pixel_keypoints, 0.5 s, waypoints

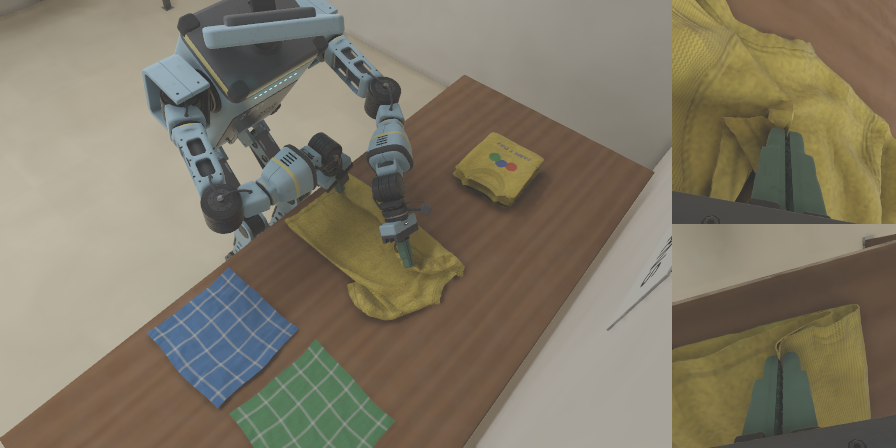R 12 -108 1467, 20 42 88, 65 -73 20, 2. L 193 103 1305, 27 95 16, -61 29 -74, 2. Base. Camera 1903, 4 -61 -79

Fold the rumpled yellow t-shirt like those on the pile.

R495414500499451499506438501 L560492500568559496574553504
